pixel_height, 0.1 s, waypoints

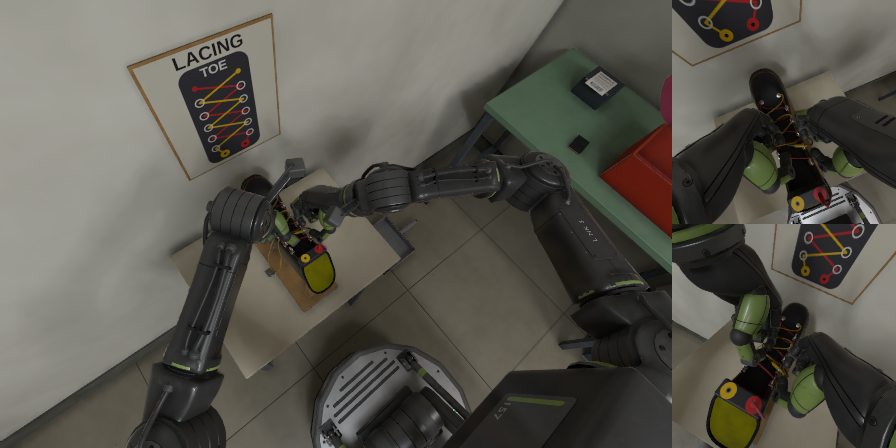R 7 633 275, -22 92 -32, -69 9 72, 6, tips 17 32 106, 18 62 107, 6 44 74, -10 40 66, -22 39 59. L -27 615 256, 54 83 -13, 55 -46 -70, 5, tips 17 -32 106, 18 -62 108, 6 -43 74, -10 -40 66, -21 -39 60. Base. Camera 800, 10 90 42, 99 -11 0

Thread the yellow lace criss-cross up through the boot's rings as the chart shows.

R306230168500500500494t500505500i500496501m500501499r500501500l500500500 L289235184500500501501t501500500i500500500m500500500r500501499l500500499
